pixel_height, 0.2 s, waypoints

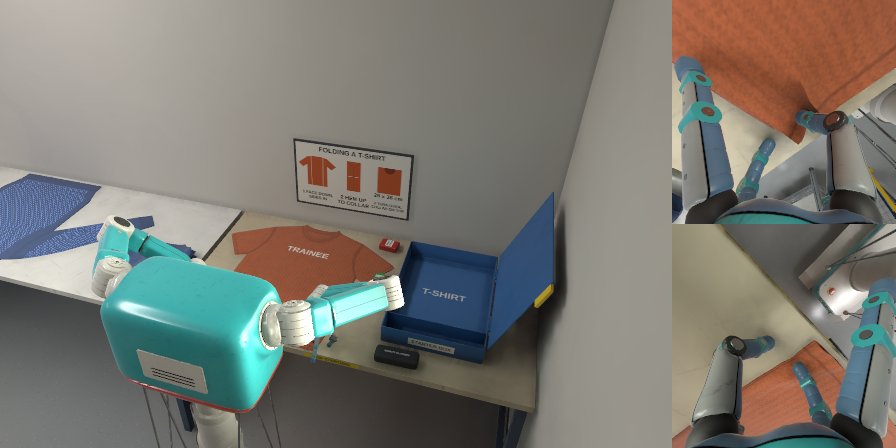R -58 1443 1317, 0 100 1, -95 0 31, 33, tips 0 -23 123, 96 0 109, 0 23 123, -96 0 109. L -502 1443 1458, 0 100 0, 95 0 -32, 35, tips 0 25 123, 94 0 110, 0 -24 124, -93 0 111. Base. Camera 1456, 0 58 82, 100 1 0

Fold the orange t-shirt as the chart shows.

R321341017500500500505t500500500i500500500m500505502r500500500 L203314010500500500502t500502501i503500497m500500500r497500497 B500500500
